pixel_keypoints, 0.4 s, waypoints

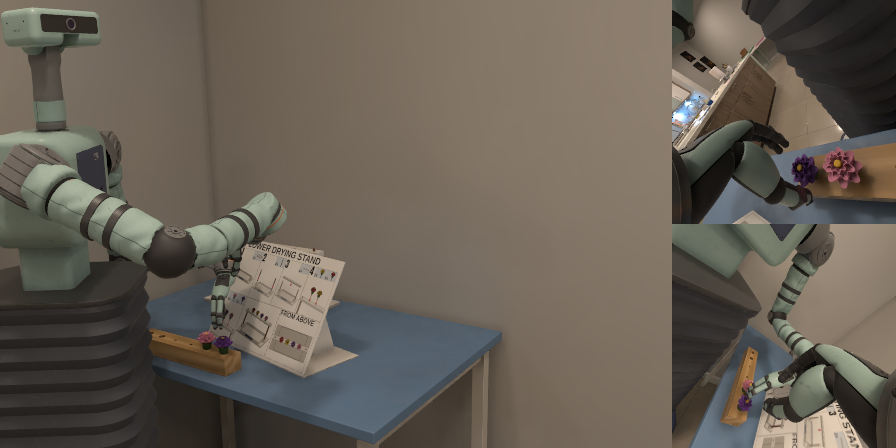R -241 99 1647, -17 90 39, -55 -41 72, 15, tips 13 20 104, 13 59 105, 6 36 62. L -291 241 1828, 1 98 21, 1 -21 98, 57, tips 13 -4 105, 20 -74 106, 6 -74 105. Base. Camera 746, -2 -98 -21

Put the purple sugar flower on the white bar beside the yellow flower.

R400492500t500500500i500500500m500500500 L383578492389639494382656490t500500500i500500500m500500500 B500500500
